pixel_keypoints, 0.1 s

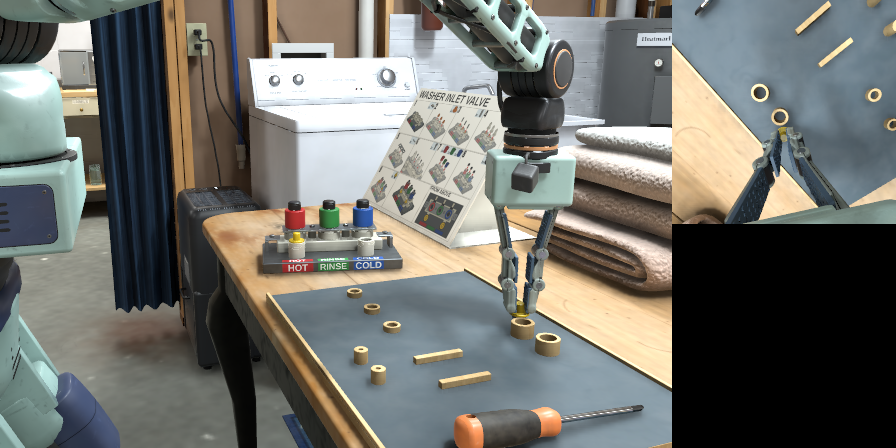R 234 90 851, 1 97 25, -100 -1 6, 11. Camera 1112, 0 -97 -25

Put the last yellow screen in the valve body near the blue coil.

R688446497692585497671584497
